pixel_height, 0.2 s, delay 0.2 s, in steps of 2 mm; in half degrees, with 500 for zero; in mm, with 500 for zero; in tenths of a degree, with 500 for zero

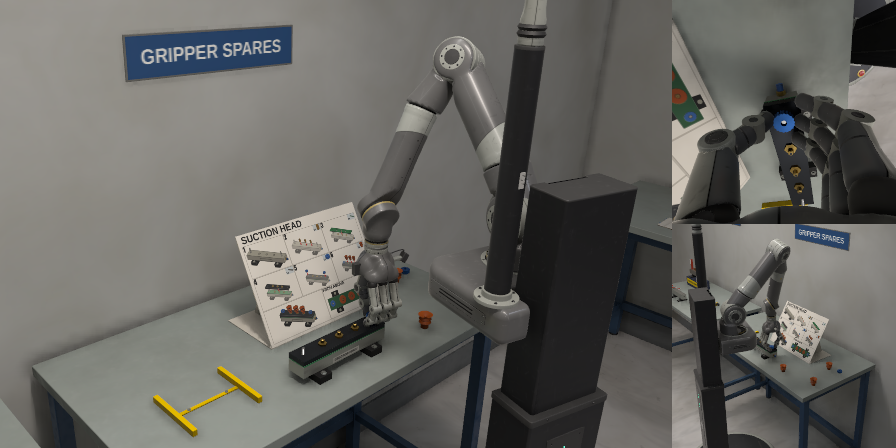R 122 857 1545, 0 100 0, 50 0 -86, 26, tips 0 -26 176, 30 23 178, 0 23 178, -30 23 178. Base. Camera 1799, 1 37 93, 100 -3 0

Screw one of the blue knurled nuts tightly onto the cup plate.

R371311471500591500481t500525488i500488496m500486495r500488496 B500500500
